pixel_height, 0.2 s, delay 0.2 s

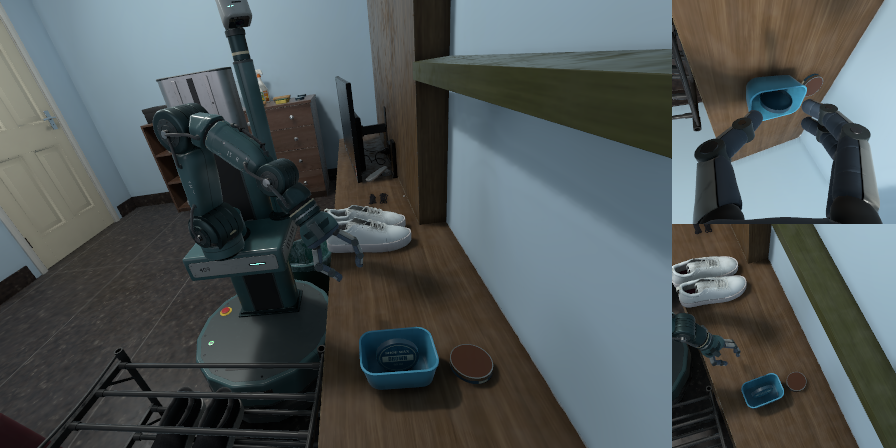R -33 370 505, 49 83 -28, 87 -43 24, 36, tips 0 -27 123, 10 23 124, -10 23 124. Camera 544, -7 47 88, 99 15 0

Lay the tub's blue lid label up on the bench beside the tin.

R359284157527564494482t500510498i500493498m500493498
